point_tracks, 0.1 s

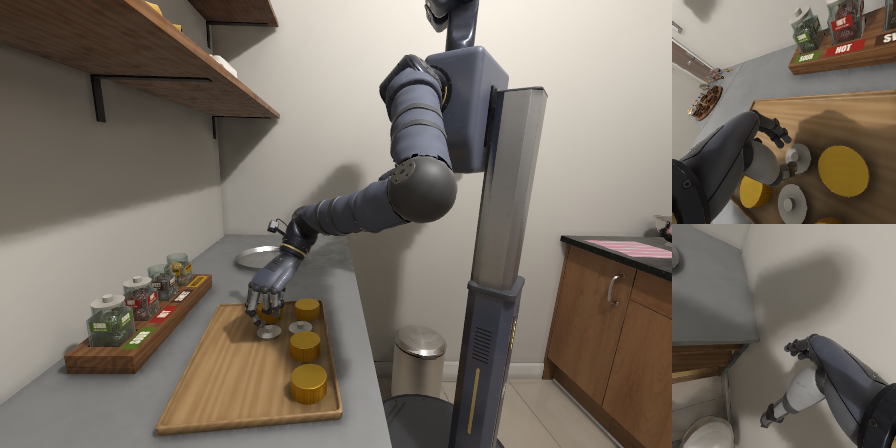R 231 -129 1393, -3 98 22, -78 -16 61, 96, tips 15 -12 123, 21 106 124, 4 106 125, -13 107 122, -28 104 102. L -148 199 651, -3 97 22, 65 -15 75, 29, tips 15 -25 124, 24 -68 125, 6 -69 126, -10 -40 66, -22 -40 59. Base. Camera 395, 2 -98 -22
0: (386.6, 168.8, 1.366)
1: (396.3, 196.3, 1.357)
2: (374.2, 193.8, 1.428)
3: (0.015, -0.012, 0.123)
4: (0.021, 0.106, 0.124)
5: (0.004, 0.106, 0.125)
6: (-0.013, 0.107, 0.122)
7: (-0.028, 0.104, 0.102)
10: (265.3, 262.6, 0.624)
11: (275.7, 310.8, 0.669)
12: (257.3, 319.4, 0.633)
13: (0.015, -0.025, 0.124)
14: (0.024, -0.068, 0.125)
15: (0.006, -0.069, 0.126)
16: (-0.010, -0.040, 0.066)
17: (-0.022, -0.040, 0.059)
base: (0.000, 0.000, 0.000)

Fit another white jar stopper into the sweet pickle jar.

0: (386.7, 168.8, 1.367)
1: (396.3, 196.4, 1.357)
2: (374.3, 193.9, 1.428)
10: (265.3, 263.9, 0.625)
11: (275.8, 312.0, 0.670)
12: (257.3, 320.7, 0.633)
15: (0.006, -0.069, 0.125)
